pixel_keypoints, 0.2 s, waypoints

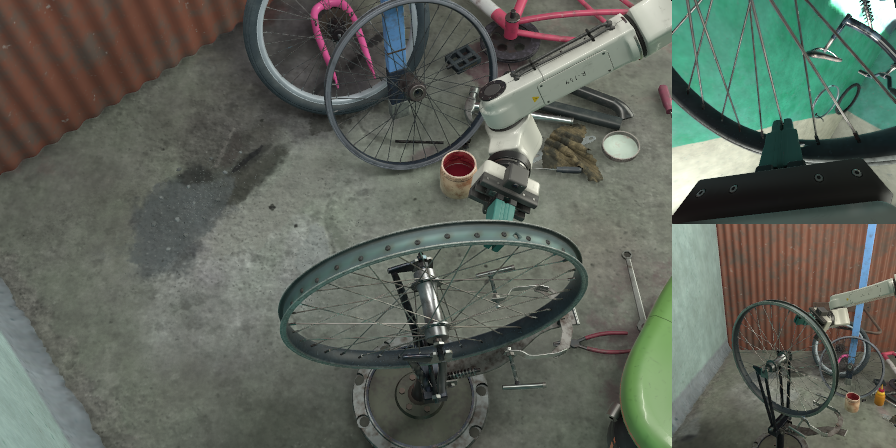R 236 22 1103, -27 76 -59, 91 40 11, 3. Camera 1761, -11 -52 -84

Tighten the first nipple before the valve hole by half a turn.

R687449501654515501664527498
